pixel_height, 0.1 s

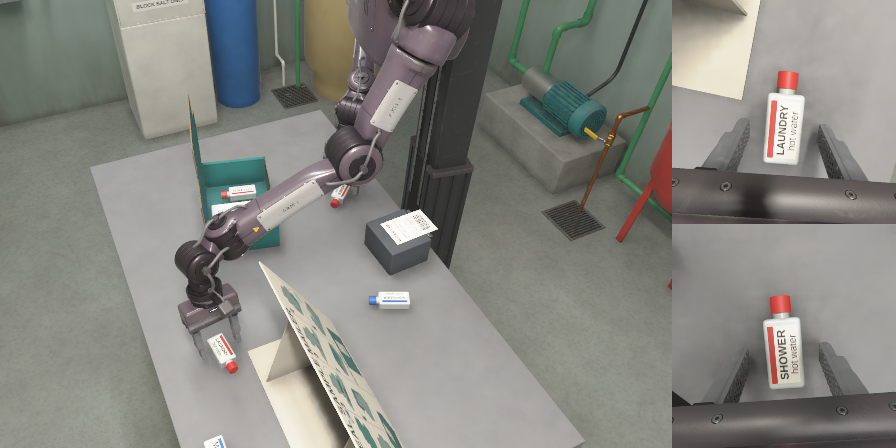R 52 1089 1243, -9 97 -24, -94 0 35, 66. L -203 1088 740, 14 96 -22, -84 0 -55, 66. Base. Camera 1118, 2 70 71, 100 -3 0

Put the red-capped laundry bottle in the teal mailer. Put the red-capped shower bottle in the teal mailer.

R341189019500501500500 L220346021500501500500 B500500500
